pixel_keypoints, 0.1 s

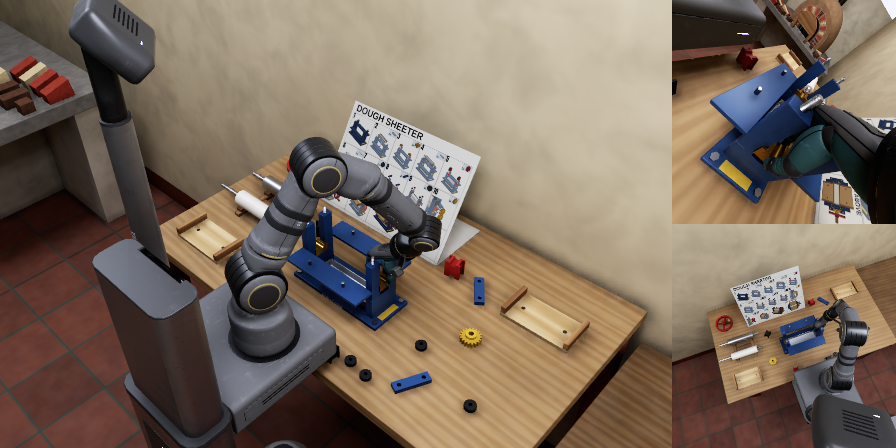R 102 124 1582, 2 77 64, -73 -43 54, 27, tips 13 16 105, 18 55 106, 4 55 106. Base. Camera 2015, -3 -77 -64

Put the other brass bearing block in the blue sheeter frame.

R544496481551564480534548483t500499500i500501500m500503500 B500500500
